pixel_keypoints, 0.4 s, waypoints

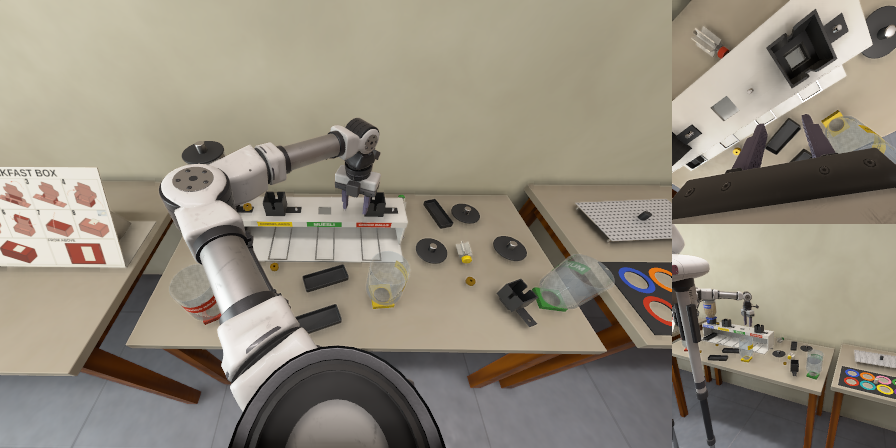R 57 -50 744, 0 67 75, 93 27 -24, 49. Base. Head 1 49. Camera 735, 0 -66 -75

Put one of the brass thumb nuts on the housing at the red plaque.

R478478455472514472488534447 B500500500
